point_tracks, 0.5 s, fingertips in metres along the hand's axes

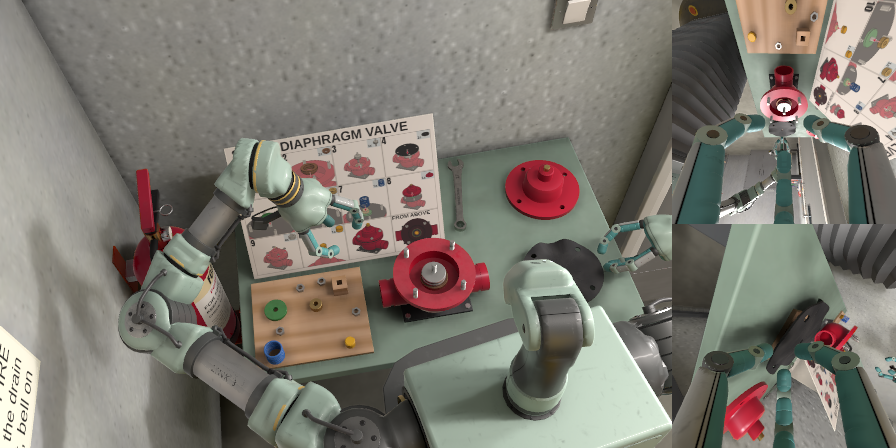R 565 73 1420, -76 44 49, -65 -39 -66, 29, tips 0 -23 146, 20 11 146, -19 11 146. L 5 12 1220, 53 43 73, -54 -50 68, 50, tips 0 34 146, 29 -16 147, -29 -16 147. Camera 1307, -10 -56 -82
0: (666.3, 233.6, 1.361)
1: (613.3, 262.7, 1.436)
2: (604.0, 254.2, 1.404)
3 thumb: (0.000, -0.023, 0.146)
4 index: (0.020, 0.011, 0.146)
5 middle: (-0.019, 0.011, 0.146)
10: (299.1, 199.5, 1.132)
11: (327.1, 220.1, 1.244)
12: (348.6, 240.3, 1.196)
13 thumb: (0.000, 0.034, 0.146)
14 index: (0.029, -0.016, 0.147)
15 middle: (-0.029, -0.016, 0.147)

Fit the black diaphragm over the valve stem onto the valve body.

0: (651.2, 238.6, 1.374)
1: (599.7, 267.8, 1.448)
2: (590.3, 259.8, 1.416)
5 middle: (-0.020, 0.011, 0.146)
10: (299.0, 199.6, 1.132)
11: (327.1, 220.2, 1.244)
12: (348.5, 240.3, 1.196)
15 middle: (-0.028, -0.016, 0.147)
